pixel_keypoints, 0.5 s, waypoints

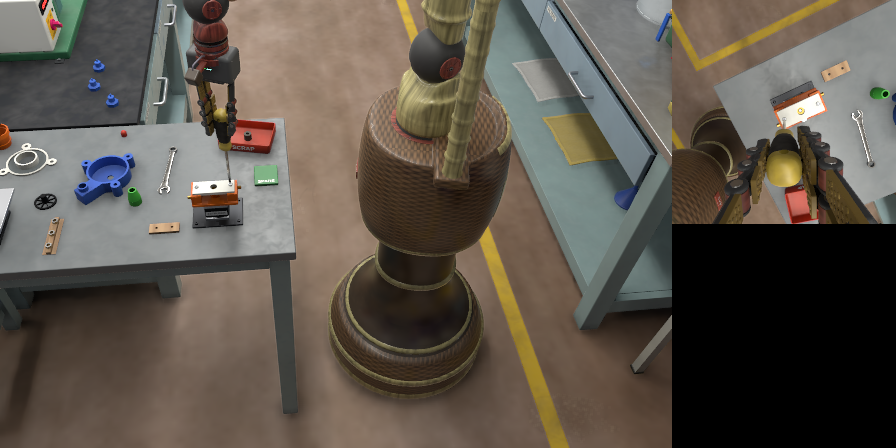R -241 -210 1331, -3 69 73, -96 -22 17, 31. Base. Camera 1974, 2 -67 -74

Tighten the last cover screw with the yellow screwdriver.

R382274499392343507385350492 B500500500
